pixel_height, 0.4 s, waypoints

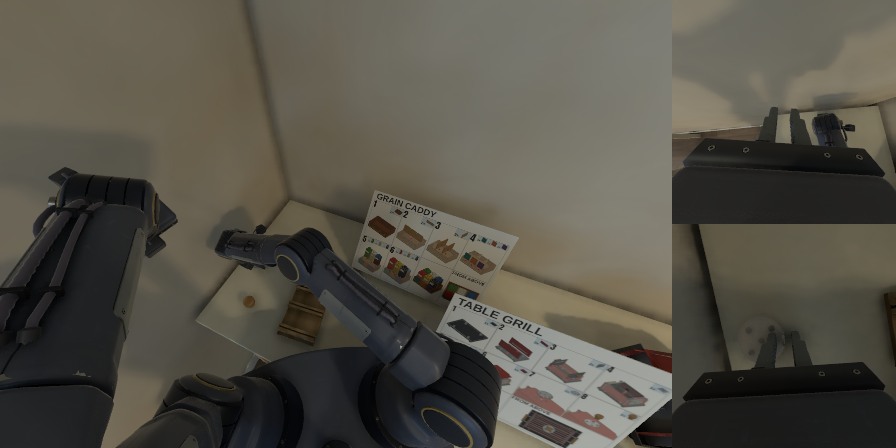R -264 773 451, 16 94 30, 88 0 -47, 21. L -367 373 262, -52 79 34, 55 0 83, 17. Base. Camera 790, 0 77 63, 100 0 0

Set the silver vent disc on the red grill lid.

R264261017500500500479 L143240417
